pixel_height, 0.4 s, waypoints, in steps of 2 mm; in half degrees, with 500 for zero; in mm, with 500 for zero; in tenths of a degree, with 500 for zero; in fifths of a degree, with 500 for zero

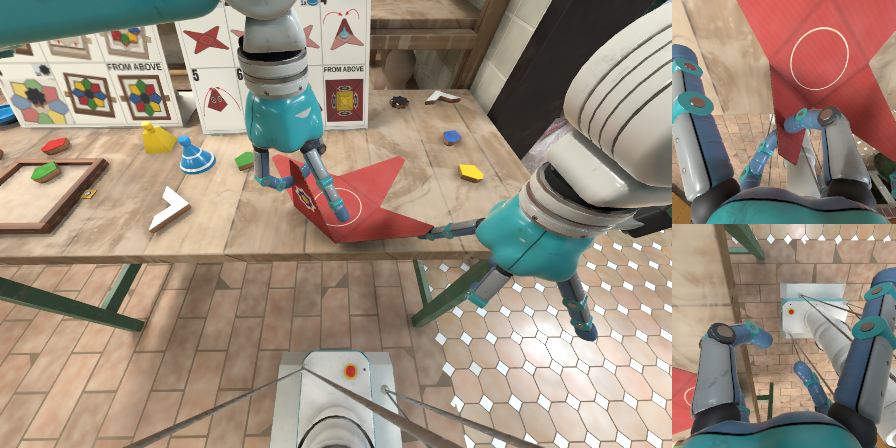R 186 268 107, 5 100 -4, -70 1 -71, 36, tips 0 -25 111, 96 0 109, 0 25 111, -90 0 114. L -57 226 233, -1 100 -1, 73 1 69, 6, tips 0 10 112, 96 0 109, 0 -9 111, -95 0 110. Base. Head 0 55. Camera 1160, 0 82 57, 100 0 0

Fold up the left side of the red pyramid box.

R484275446500500500501t500499500i500500500m500501500r496500497 L294183466500500500494t500494498i499500501m500507497r499500499 B500500500 E500500
